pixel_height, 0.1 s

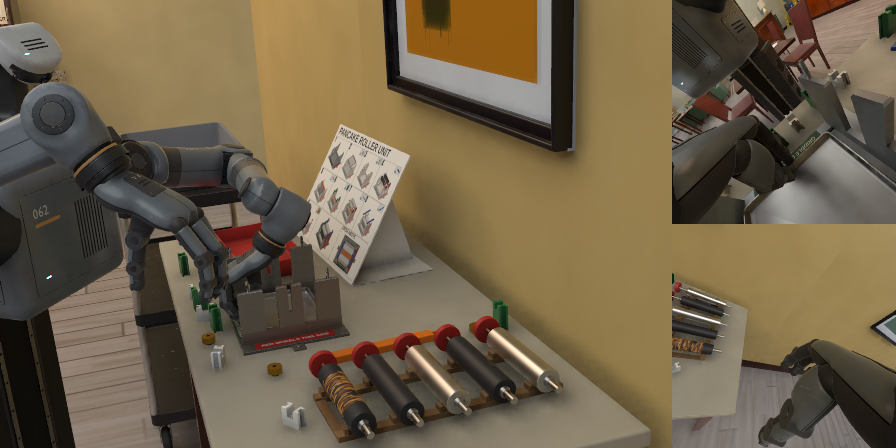R -209 340 892, 0 100 0, 97 0 -25, 83, tips 17 -3 124, 28 95 125, 6 97 125, -17 97 121. L -228 643 1493, 0 100 -1, 99 0 14, 0, tips 17 -38 124, 24 -56 126, 6 -54 124, -13 -51 122. Base. Camera 666, -2 31 95, 100 8 0

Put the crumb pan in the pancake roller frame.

R179284307500471500479t500511500i499488500m500488500r501488500 L243309024500500500502t500501499i500499499m500499500r500499499 B500500500
